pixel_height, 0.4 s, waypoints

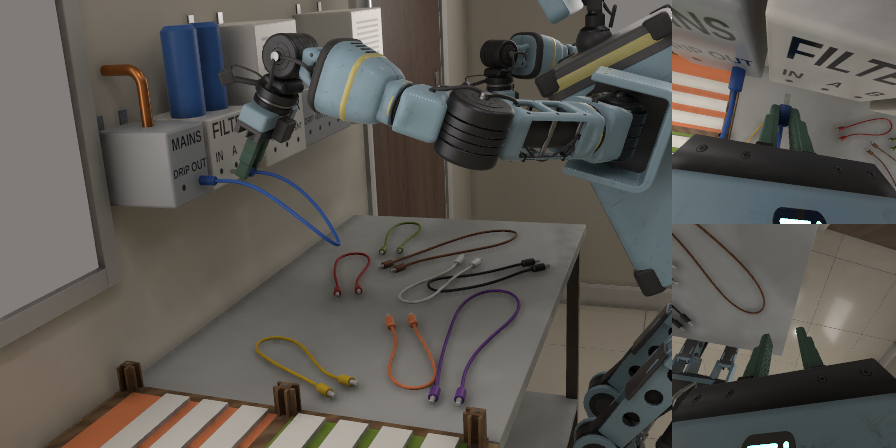R 388 383 2001, 0 100 -1, -5 1 100, 35. L -169 271 1302, -45 87 19, 39 0 92, 15. Base. Camera 613, -2 28 96, 100 7 0

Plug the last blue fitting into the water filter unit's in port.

R499137230 L235168343500499500486 B500500500
